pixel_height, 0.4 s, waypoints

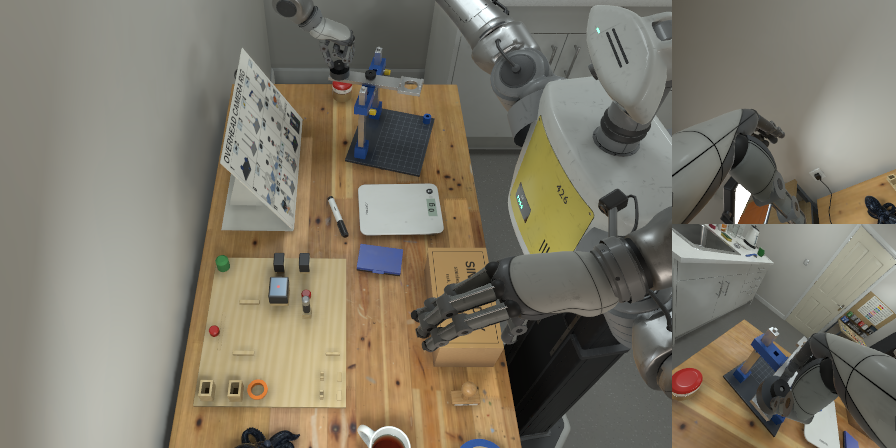R 5 979 1255, 5 100 -1, 100 -5 0, 12, tips 15 31 134, 16 70 136, 7 48 68, -11 46 60. L 144 570 280, -48 87 -11, 86 49 15, 104, tips 9 10 133, 25 -112 135, 6 -113 135, -11 -113 131. Base. Camera 1229, 0 81 59, 100 0 0

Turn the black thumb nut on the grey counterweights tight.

R338062250500500500509t499493500i500507500m500500503r500499503 L468324659 B500500500
